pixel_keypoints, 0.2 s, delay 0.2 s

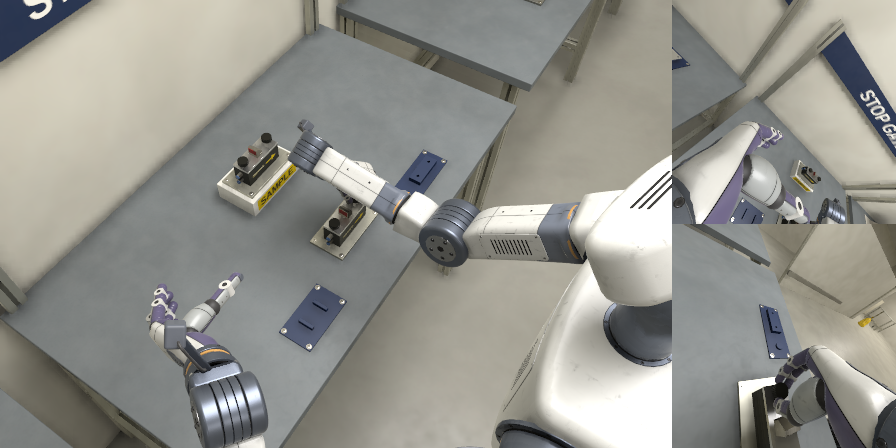R 45 -64 1392, 0 58 81, 95 -26 18, 16, tips 11 31 124, 24 62 125, 6 62 125, -10 43 56, -22 42 51. L -189 87 837, 15 -64 75, 92 -20 -35, 96, tips 15 12 123, 21 -106 124, 4 -106 125, -13 -107 122, -28 -104 102. Camera 1175, 0 -58 -82

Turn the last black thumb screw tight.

R520405499514459500524455499t501500500i500501500r500500500l500500500 L331698500
